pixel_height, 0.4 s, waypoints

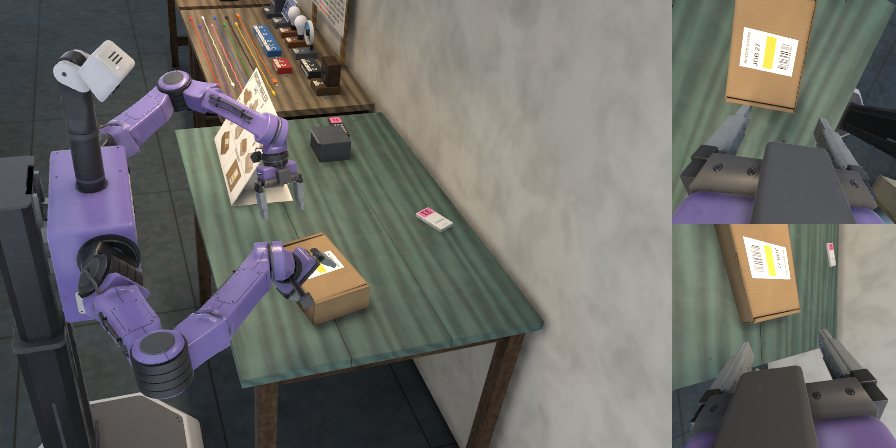R 23 1037 1205, 46 68 57, 61 -71 35, 94. L -68 1040 1479, 17 94 -30, -87 0 -50, 94. Base. Camera 1229, 4 59 81, 100 -7 0

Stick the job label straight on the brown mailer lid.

R314278192500500500500 L280205193500500501500 B500500500
